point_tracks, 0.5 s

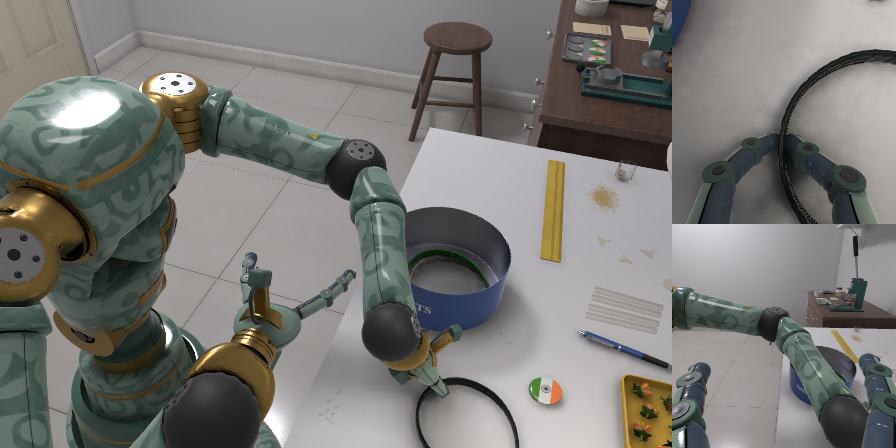R -36 42 540, 30 -57 77, 95 15 -27, 83, tips 0 -50 96, 0 49 97. L 141 216 781, 45 53 71, 39 60 -70, 0, tips 0 5 97, 0 -7 98. Camera 1436, 0 -76 -65
0: (243.0, 364.5, 0.448)
1: (247.1, 259.0, 0.554)
2: (349.7, 277.4, 0.526)
3: (0.000, -0.050, 0.096)
4: (0.000, 0.049, 0.097)
10: (406.8, 348.7, 0.695)
11: (442.8, 388.1, 0.774)
12: (435.1, 376.1, 0.788)
13: (0.000, 0.005, 0.097)
14: (0.000, -0.007, 0.098)

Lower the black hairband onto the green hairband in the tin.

0: (243.0, 364.6, 0.448)
1: (247.2, 259.2, 0.554)
2: (349.8, 277.6, 0.526)
10: (410.7, 323.0, 0.669)
11: (447.4, 366.3, 0.748)
12: (439.5, 354.6, 0.762)
13: (0.000, -0.013, 0.084)
14: (0.000, 0.020, 0.079)
